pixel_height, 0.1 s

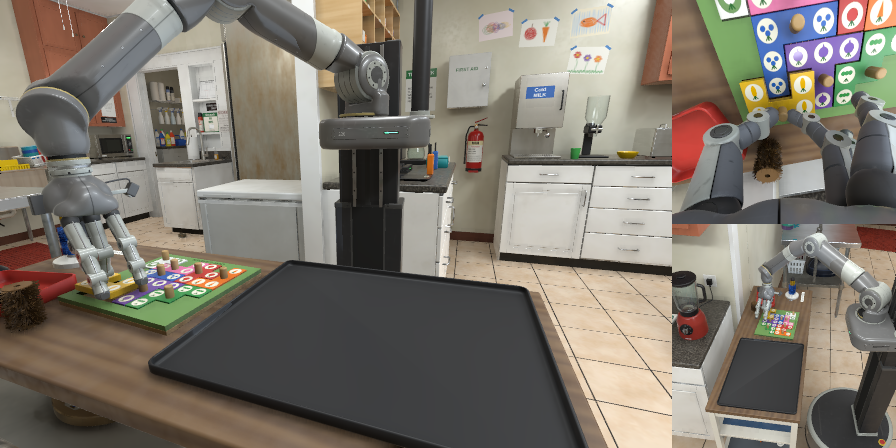R -440 230 575, 5 100 -2, 81 -5 -58, 8, tips 0 -19 175, 30 96 176, 0 13 177, -30 96 176. Base. Camera 292, -1 25 97, 100 3 0

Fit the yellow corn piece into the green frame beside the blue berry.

R097273057500500500492t500517493i500500500m500474487r500500500 B500500500
